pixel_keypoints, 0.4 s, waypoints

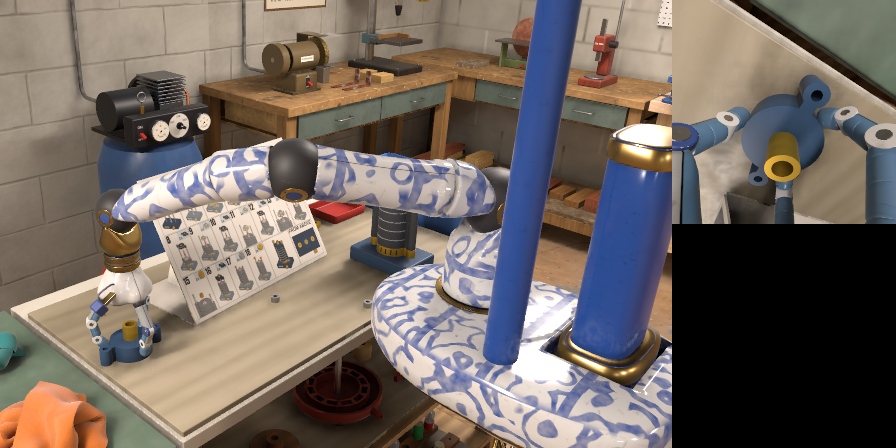R -374 208 1233, -4 92 40, -75 -29 59, 70, tips 0 -44 147, 36 21 146, -37 22 146. Base. Camera 737, 4 -92 -40

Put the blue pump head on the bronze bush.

R289571495306671500283647492t500518496i480488494m522487494 B500500500
